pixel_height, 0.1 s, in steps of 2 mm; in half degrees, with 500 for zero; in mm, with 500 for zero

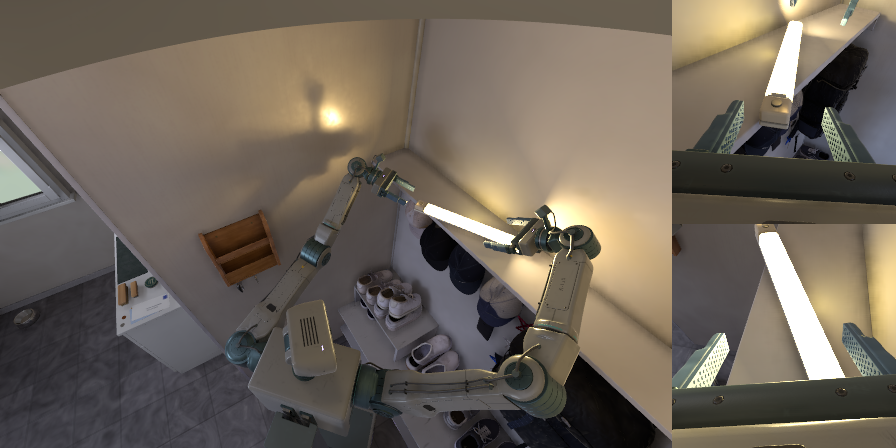R 458 725 609, -48 56 68, 75 -14 64, 110. L 214 749 826, 84 27 -48, -50 0 -87, 75. Camera 2445, -4 73 68, 100 6 0

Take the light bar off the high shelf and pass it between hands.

R507234853490501501500 L406194848
